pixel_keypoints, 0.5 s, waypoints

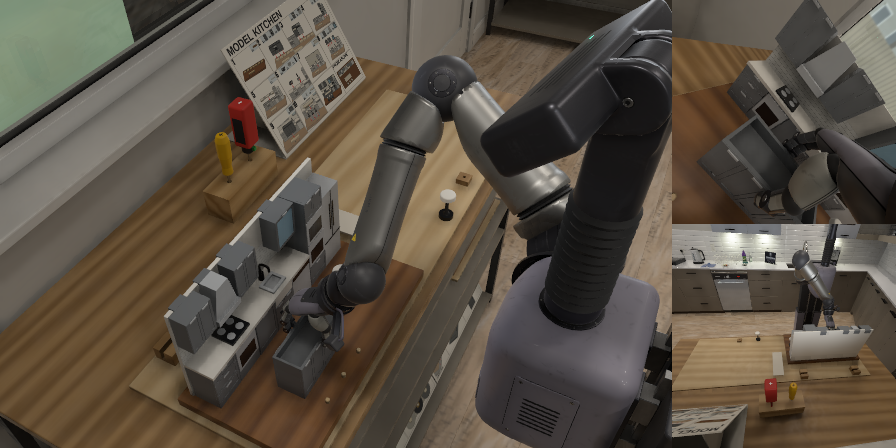R -46 185 1086, 5 72 70, -88 -30 37, 49, tips 13 7 105, 21 69 105, 5 69 105, -8 36 47. Base. Camera 993, -4 -72 -69

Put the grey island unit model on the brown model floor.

R466596501492677499451652503t500494500i500507500m500507500r500500501 B500500500
